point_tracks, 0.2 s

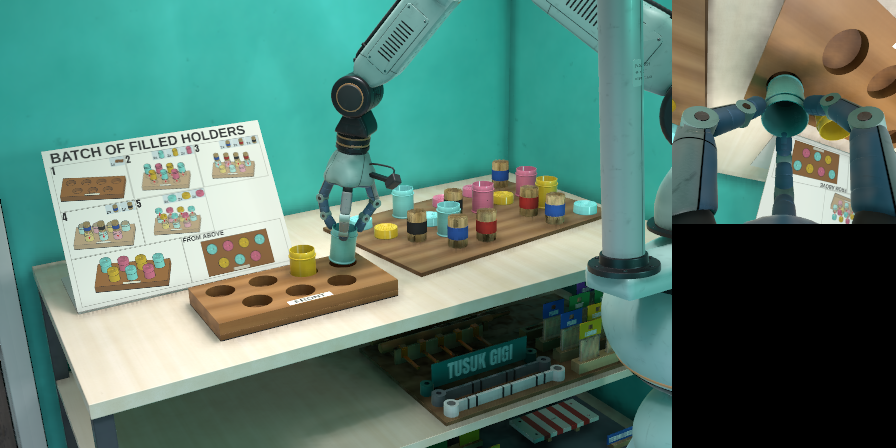R 17 5 1511, -8 91 41, -90 11 -42, 41, tips 0 -28 146, 26 15 146, -25 14 146. Base. Camera 602, -5 -94 -33
0: (349.9, 164.1, 1.462)
1: (359.0, 223.9, 1.523)
2: (328.9, 227.4, 1.498)
3: (0.000, -0.028, 0.146)
4: (0.026, 0.015, 0.146)
5: (-0.025, 0.014, 0.146)
base: (0.000, 0.000, 0.000)

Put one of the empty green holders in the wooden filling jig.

0: (350.3, 165.6, 1.463)
1: (355.8, 225.7, 1.522)
2: (332.8, 228.4, 1.502)
3: (0.000, -0.018, 0.142)
4: (0.014, 0.008, 0.141)
5: (-0.011, 0.006, 0.141)
